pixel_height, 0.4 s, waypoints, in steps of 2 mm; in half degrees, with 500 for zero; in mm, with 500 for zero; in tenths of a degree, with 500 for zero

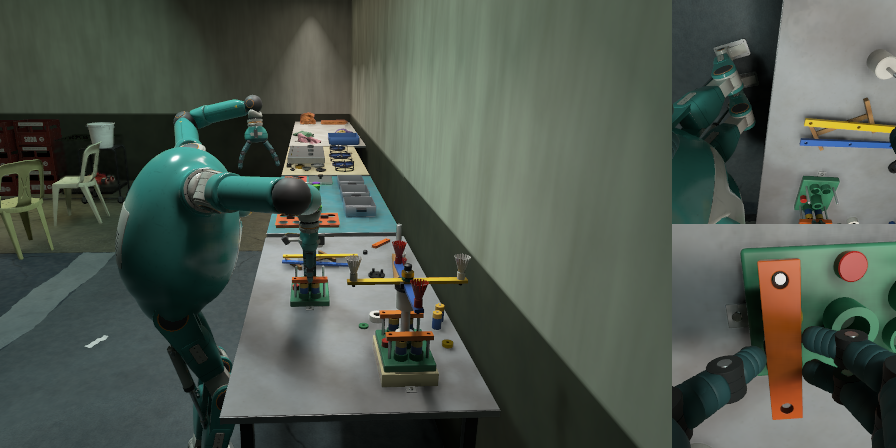R -76 613 1479, 1 100 4, -6 -4 100, 21, tips 0 -20 144, 12 19 146, -12 19 146. L -306 373 2054, 8 98 -18, 99 -6 14, 126, tips 0 75 145, 12 -74 147, -12 -74 147. Base. Camera 1506, 0 29 96, 100 -1 0

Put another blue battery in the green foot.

R324265465497492499522t500489501i500511500m500511500 L258163566 B500500500
